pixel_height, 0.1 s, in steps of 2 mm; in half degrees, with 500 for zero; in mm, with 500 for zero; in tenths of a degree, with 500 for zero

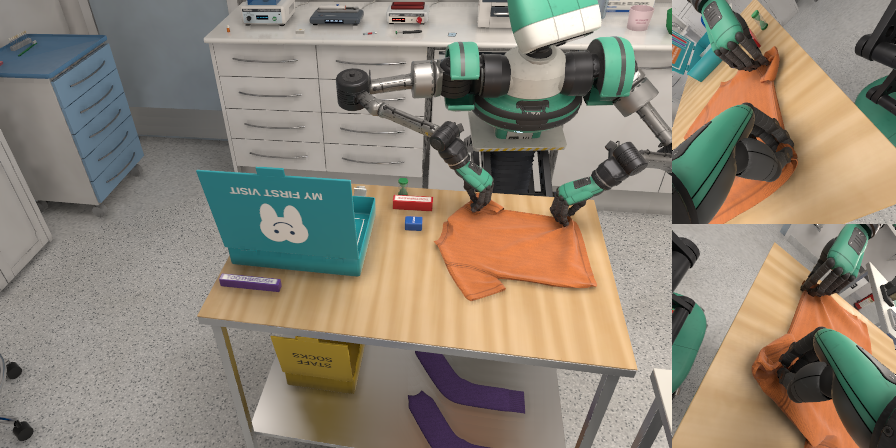R 325 916 1238, -6 100 2, 93 6 -37, 0, tips 16 53 118, 21 59 126, 4 46 120, -12 50 122, -28 52 110. L 553 924 1168, 0 100 0, 98 0 -20, 0, tips 16 -48 120, 21 -60 126, 3 -56 125, -12 -51 122, -27 -53 109. Base. Camera 1739, -4 62 79, 100 6 0

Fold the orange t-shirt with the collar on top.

R474200414t504524484i498473488m500498499r500500500l500501500 L566215408501500499500t504471482i498526487m502511495r500500500l500500500 B500500500
